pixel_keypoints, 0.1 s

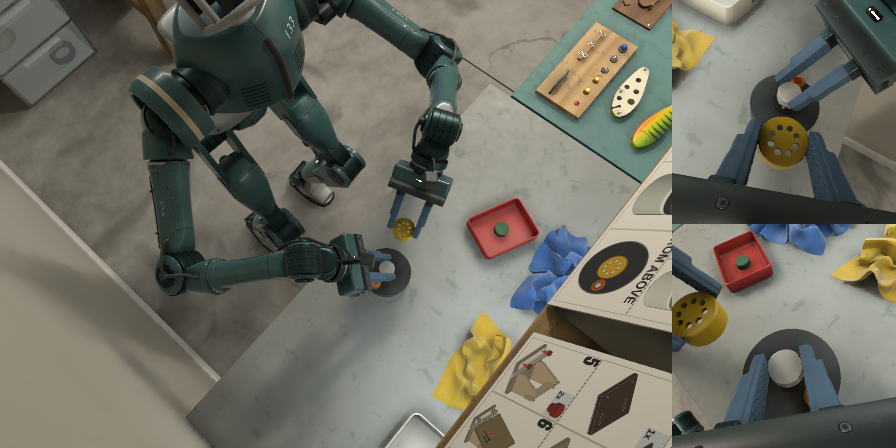R 100 87 1113, 75 10 65, 17 92 -34, 30. L 135 5 1101, -27 87 41, -91 -37 18, 42. Base. Camera 1207, -5 -34 -94

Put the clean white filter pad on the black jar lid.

R504558500547556496549571504 L585423499553498498578513500
